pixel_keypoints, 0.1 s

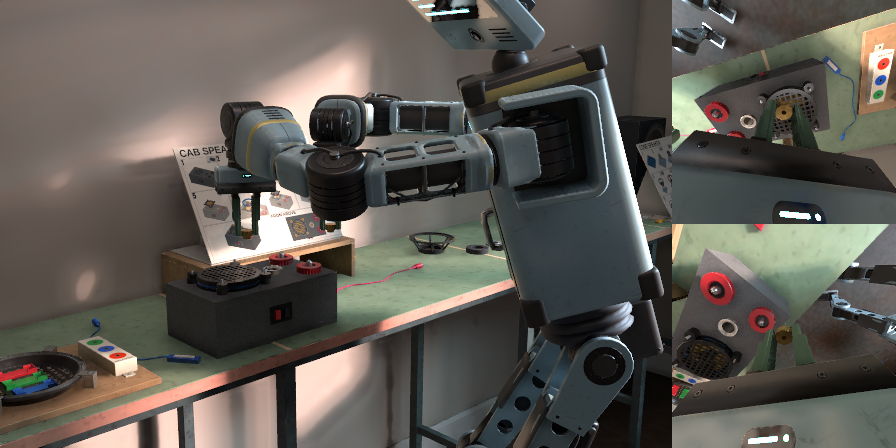R -12 -1 1681, 1 98 21, 100 -3 9, 22. L -172 9 1533, 0 98 21, -97 5 -24, 22. Base. Camera 576, 0 -98 -22

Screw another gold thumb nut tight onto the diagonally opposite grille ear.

R494413500490497501498497499 L410412500405505502416504498 B502510523
